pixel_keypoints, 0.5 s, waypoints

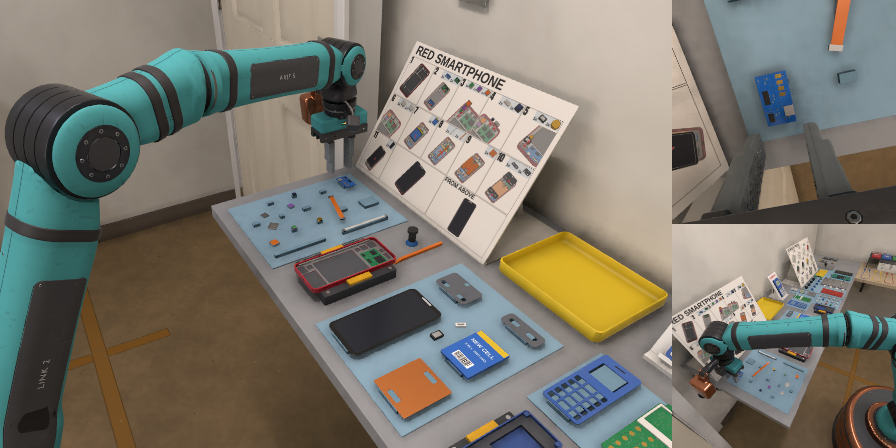R 7 -129 1169, 0 82 57, -86 29 -42, 33. Camera 594, 0 -82 -57

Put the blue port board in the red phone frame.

R503347509516417510491428507
